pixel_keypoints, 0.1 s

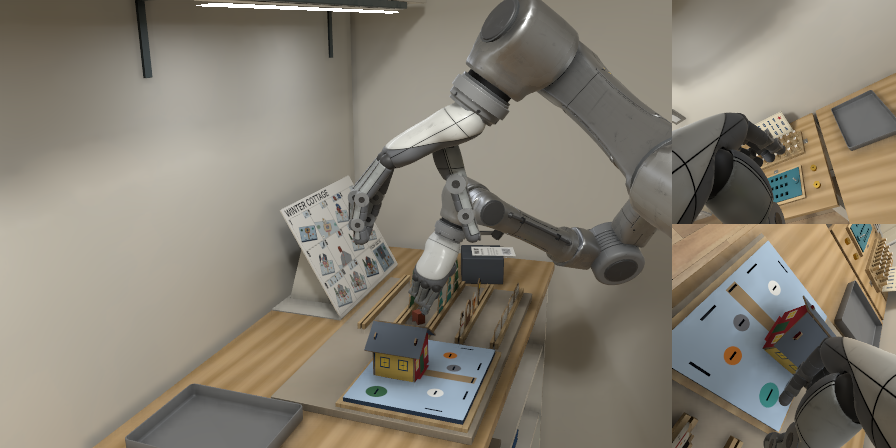R 197 161 1403, -7 71 70, -53 57 -63, 18, tips 15 27 134, 16 75 135, 7 47 80, -11 44 71. L 93 6 770, 4 96 27, 99 0 -14, 104, tips 9 10 133, 25 -112 135, 6 -113 135, -11 -113 131. Base. Camera 1465, -3 -96 -27

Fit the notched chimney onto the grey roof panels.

R595548529595602521584620519t500500500i499500500m500500500r500500500 L580349499 B500500500
